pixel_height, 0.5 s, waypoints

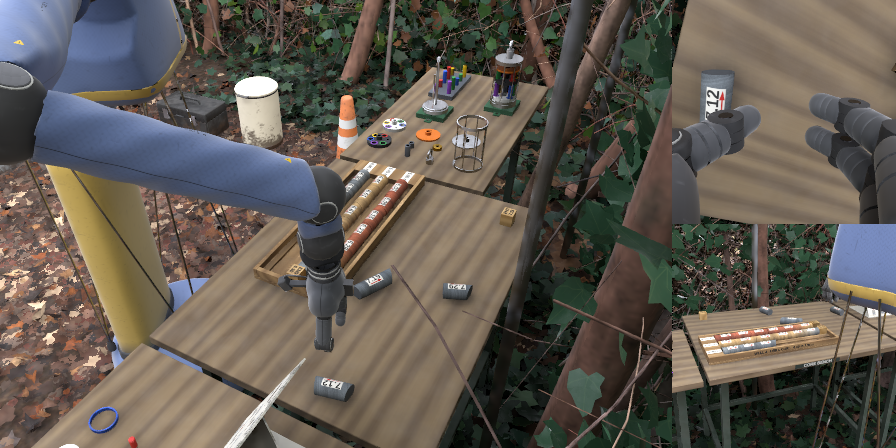R -43 849 764, 2 99 12, 15 -12 98, 39, tips 0 -31 176, 15 30 178, -15 30 178. Base. Camera 953, -2 61 79, 100 4 0

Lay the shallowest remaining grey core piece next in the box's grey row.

R329369073499516499499t500500500i500499500m500499500 B500500500
